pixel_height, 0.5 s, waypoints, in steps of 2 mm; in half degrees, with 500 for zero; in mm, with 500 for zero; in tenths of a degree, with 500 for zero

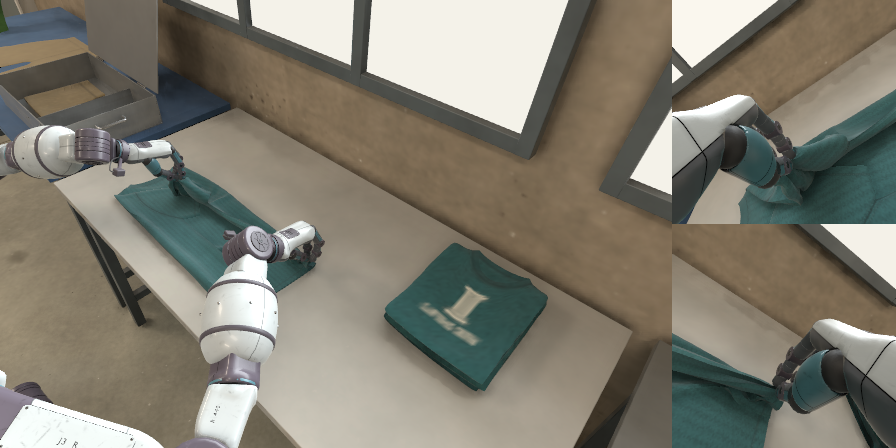R -56 851 798, 24 94 23, 67 -34 66, 0, tips 21 55 151, 32 67 155, 6 64 153. L -472 809 1080, 23 95 23, -67 32 -67, 0, tips 24 -58 150, 34 -70 155, 5 -64 152. Base. Camera 1709, 2 68 74, 100 -3 0

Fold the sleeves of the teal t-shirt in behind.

R303259424504500497500t505531484i496478489m501491495 L169187434t503473485i495525488m501507496 B500500500
